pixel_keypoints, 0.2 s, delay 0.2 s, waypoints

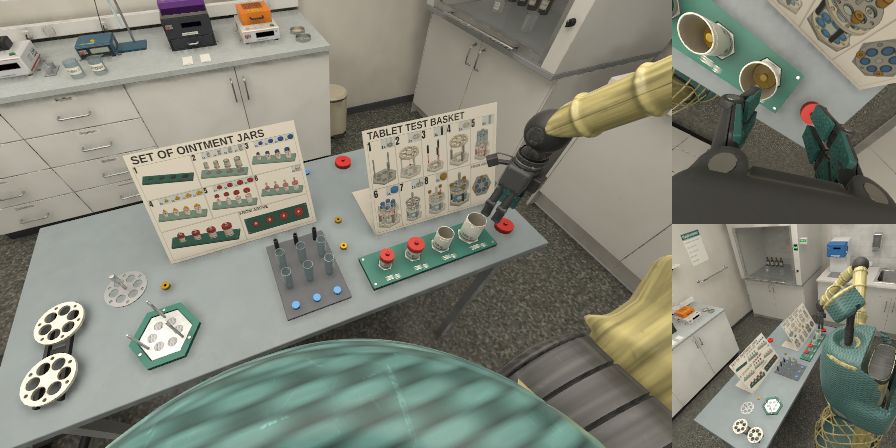R 435 -46 800, -1 63 78, 76 -51 41, 66. Base. Head -20 51. Camera 1602, 0 -63 -78

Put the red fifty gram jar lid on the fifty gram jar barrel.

R698428554671492543680463551 B500500500 E501500
